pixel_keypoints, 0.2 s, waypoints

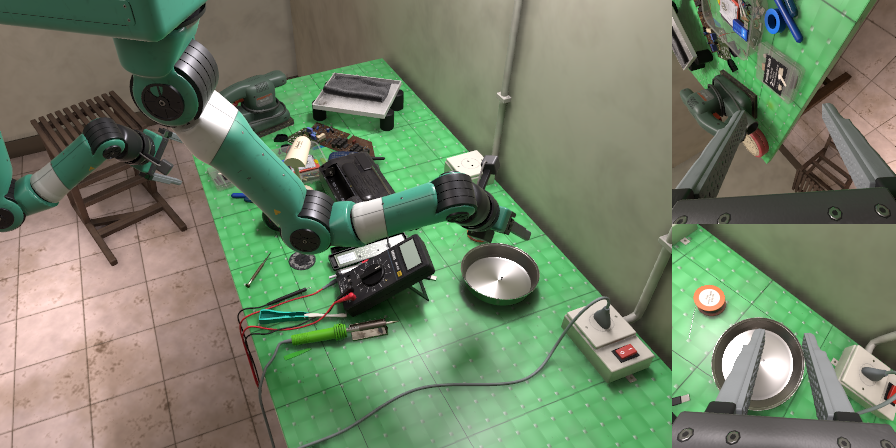R 322 13 1104, 59 22 78, 73 25 -63, 40. L -340 -137 1351, 38 9 92, -42 90 8, 80. Base. Camera 923, -5 -73 -68

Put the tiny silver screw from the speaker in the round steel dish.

done
